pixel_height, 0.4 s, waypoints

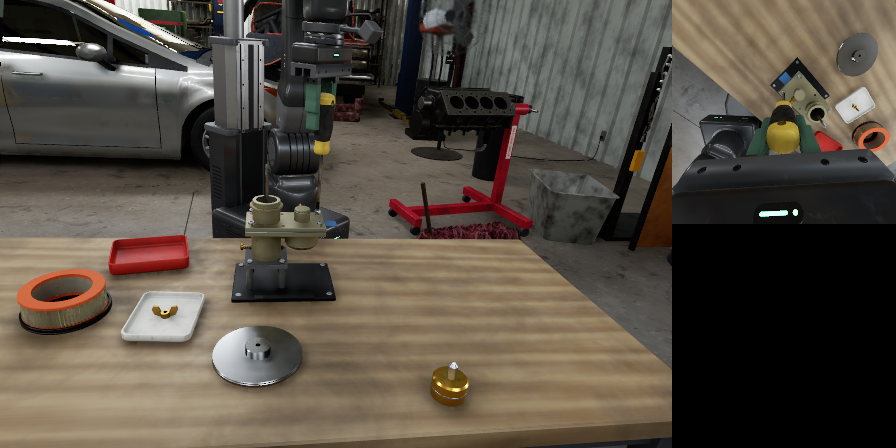R -18 143 783, 0 100 0, -52 0 -85, 31. Base. Camera 439, 3 39 92, 100 -7 0

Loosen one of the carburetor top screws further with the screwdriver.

R319120297500538500490 B500500500
